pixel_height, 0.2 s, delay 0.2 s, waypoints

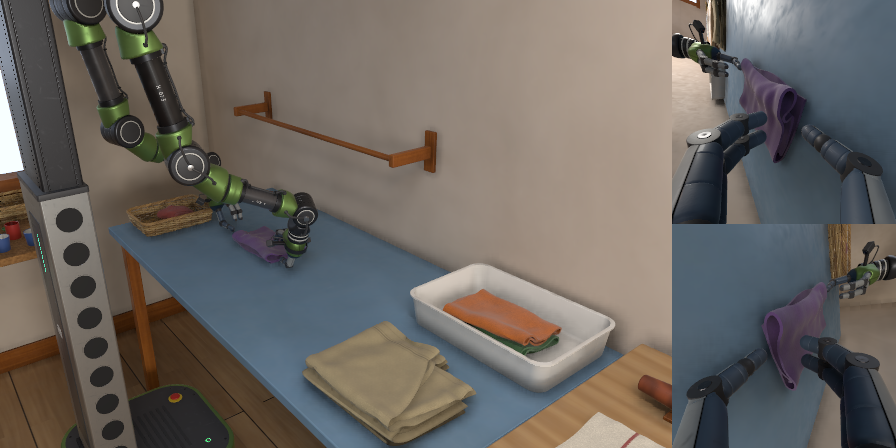R -187 761 1660, -42 54 73, -17 -84 52, 36, tips 0 -28 146, 12 26 147, -12 26 147. L -373 761 1906, 57 54 -61, -45 84 32, 38, tips 0 28 146, 12 -27 146, -12 -27 147. Base. Camera 811, -1 38 93, 100 3 0

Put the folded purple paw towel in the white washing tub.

R278241081483532505527t500486500i500514500m500514500 L230213080499468517526t500512500i500486500m500486500 B500500500
